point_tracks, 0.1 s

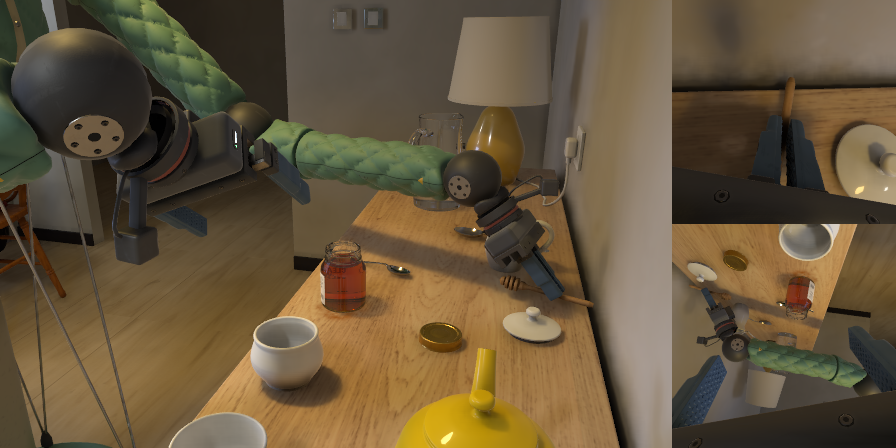R -89 -16 567, 40 35 85, -91 27 32, 110. L 331 99 861, 58 81 -8, -53 30 -80, 7. Camera 1239, -1 -94 -34
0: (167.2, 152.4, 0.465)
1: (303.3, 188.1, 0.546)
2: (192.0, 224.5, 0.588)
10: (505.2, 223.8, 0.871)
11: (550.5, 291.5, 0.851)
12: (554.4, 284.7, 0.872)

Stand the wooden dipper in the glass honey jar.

0: (166.6, 151.8, 0.465)
1: (302.8, 187.6, 0.546)
2: (191.6, 224.0, 0.588)
10: (496.7, 202.9, 0.869)
11: (539.4, 271.3, 0.849)
12: (543.7, 266.7, 0.864)
